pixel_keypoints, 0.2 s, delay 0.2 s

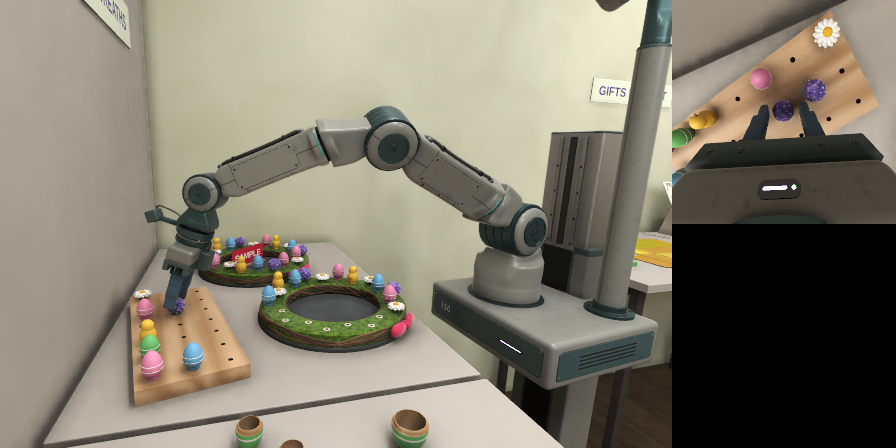R -319 146 766, -34 92 19, 1 -20 98, 43. Base. Camera 358, 3 -98 -19

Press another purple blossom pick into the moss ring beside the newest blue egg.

R357536503334627503348608503
